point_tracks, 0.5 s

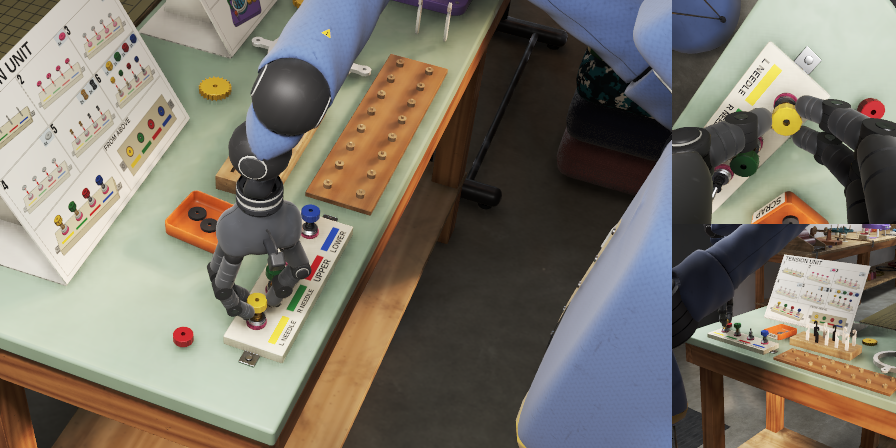R -106 100 1537, -6 72 69, -96 15 -24, 18, tips 0 -22 177, 15 19 178, -15 19 177. Base. Camera 2071, 6 -72 -69
0: (258.3, 233.1, 1.454)
1: (271.1, 293.2, 1.541)
2: (243.8, 297.9, 1.532)
3: (0.000, -0.022, 0.177)
4: (0.015, 0.019, 0.178)
5: (-0.015, 0.019, 0.177)
base: (0.000, 0.000, 0.000)

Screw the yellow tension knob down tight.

0: (257.1, 231.9, 1.453)
1: (264.5, 282.1, 1.554)
2: (248.0, 307.2, 1.519)
3: (0.000, -0.029, 0.176)
4: (0.015, 0.026, 0.178)
5: (-0.015, 0.025, 0.177)
